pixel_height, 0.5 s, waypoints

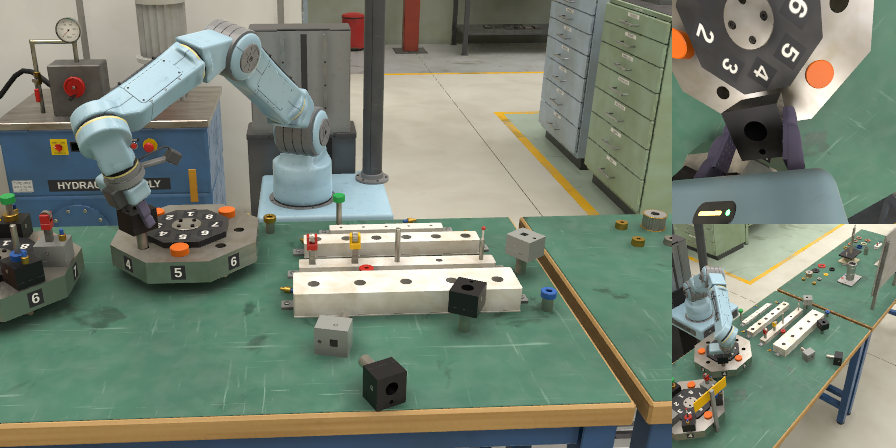R -340 527 1226, 22 94 26, 75 1 -67, 48. Base. Camera 655, 0 40 92, 100 0 0

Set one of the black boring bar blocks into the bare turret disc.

R146224117500500501488 B500500500
